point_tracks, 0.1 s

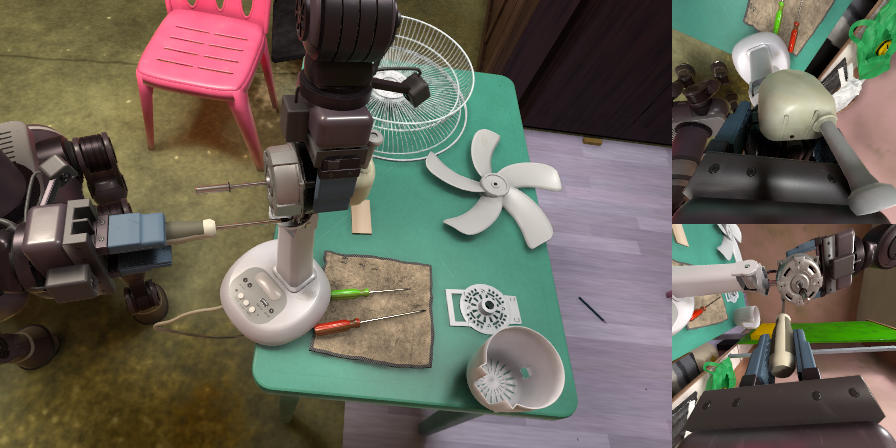R -187 18 452, 96 -13 25, 12 -61 -79, 25. L -16 -55 490, -14 70 70, 28 71 -65, 74. Camera 1447, 10 -51 -86
0: (23.7, 257.3, 0.422)
1: (159.4, 251.9, 0.470)
2: (150.8, 227.0, 0.435)
10: (336.0, 74.7, 0.406)
11: (332.0, 202.8, 0.460)
12: (310.6, 149.2, 0.521)

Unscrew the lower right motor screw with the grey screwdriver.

0: (25.3, 253.1, 0.420)
1: (159.0, 244.2, 0.453)
2: (155.3, 226.5, 0.445)
10: (333.7, 73.8, 0.403)
11: (325.1, 200.0, 0.459)
12: (307.0, 151.2, 0.514)
